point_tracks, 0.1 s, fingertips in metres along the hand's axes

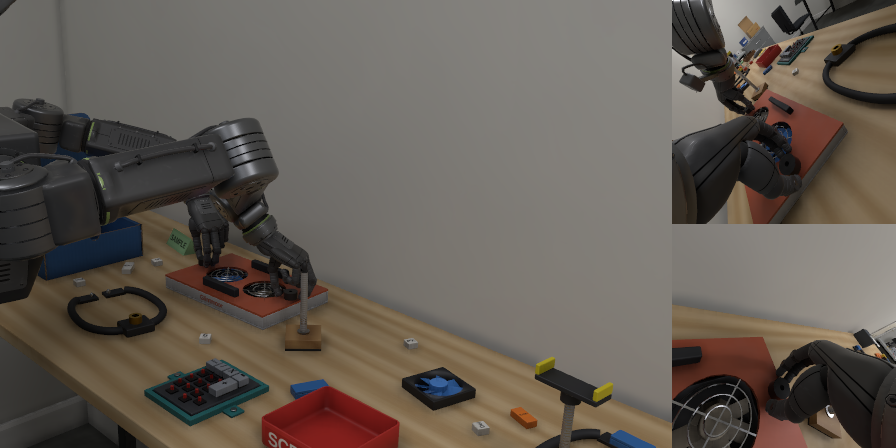R -82 122 1500, -3 95 31, 99 6 -10, 30, tips 12 18 105, 20 60 105, 5 61 106, -8 34 55, -18 33 50. L -261 67 1645, -2 95 31, -57 -27 78, 30, tips 12 -18 104, 20 -61 105, 6 -61 105, -8 -34 55, -18 -33 49. Base. Camera 629, 3 -95 -31
0: (290.5, 227.5, 1.462)
1: (275.9, 289.5, 1.502)
2: (303.4, 291.5, 1.497)
3 thumb: (0.012, 0.018, 0.105)
4 index: (0.020, 0.060, 0.105)
5 middle: (0.005, 0.061, 0.106)
6 ring: (-0.008, 0.034, 0.055)
7 little: (-0.018, 0.033, 0.050)
10: (201.8, 198.8, 1.608)
11: (197.8, 253.3, 1.665)
12: (209.0, 260.7, 1.626)
13 thumb: (0.012, -0.018, 0.104)
14 index: (0.020, -0.061, 0.105)
15 middle: (0.006, -0.061, 0.105)
16 ring: (-0.008, -0.034, 0.055)
17 little: (-0.018, -0.033, 0.049)
base: (0.000, 0.000, 0.000)

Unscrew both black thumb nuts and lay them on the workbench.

0: (289.7, 227.1, 1.461)
1: (275.4, 289.2, 1.501)
2: (303.0, 291.2, 1.496)
3 thumb: (0.013, 0.017, 0.105)
5 middle: (0.005, 0.060, 0.106)
7 little: (-0.017, 0.033, 0.049)
10: (201.7, 198.8, 1.607)
11: (197.8, 253.1, 1.664)
12: (208.7, 260.7, 1.625)
13 thumb: (0.013, -0.019, 0.104)
14 index: (0.020, -0.060, 0.105)
15 middle: (0.005, -0.061, 0.105)
